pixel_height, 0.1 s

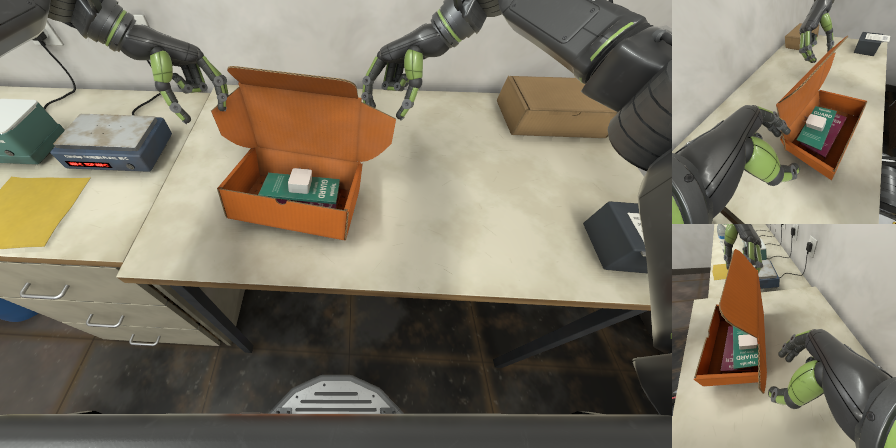R 90 325 486, -22 87 -44, -78 11 62, 49, tips 15 15 124, 24 79 125, 7 79 125, -10 40 66, -21 39 59. L -232 315 464, 27 87 -41, -73 -9 -68, 51, tips 15 -14 124, 24 -77 126, 5 -83 125, -10 -40 66, -21 -39 59. Base. Head 0 55. Camera 515, 0 82 57, 100 0 0

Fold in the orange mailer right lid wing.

R385106189500500500501t500500500i500500500m500500500r500500499l500500499 L200114194498499502496t500500500i494496499m504511498r500500500l499500500 B500500500 E499499
